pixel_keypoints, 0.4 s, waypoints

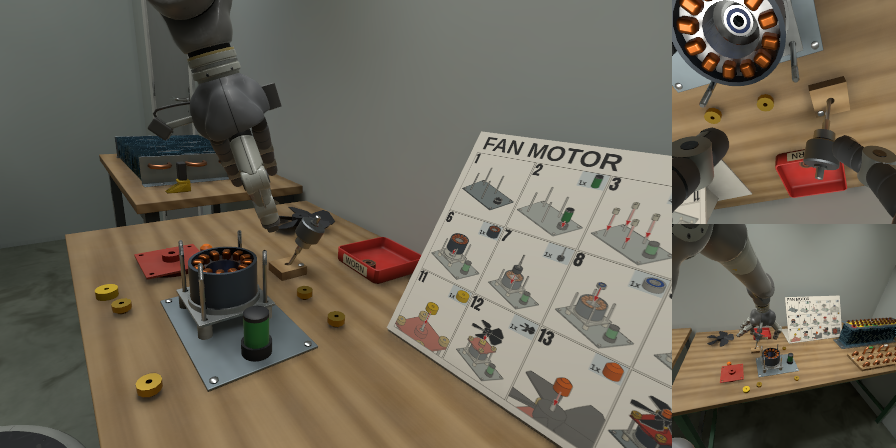R -104 -32 557, 25 88 41, -27 -35 90, 80, tips 0 -55 176, 30 125 157, 0 48 178, -30 125 157. Camera 1111, 5 -94 -33

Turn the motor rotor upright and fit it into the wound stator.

R408356587448473580452449550t500505500i500500501m500492500r500500500
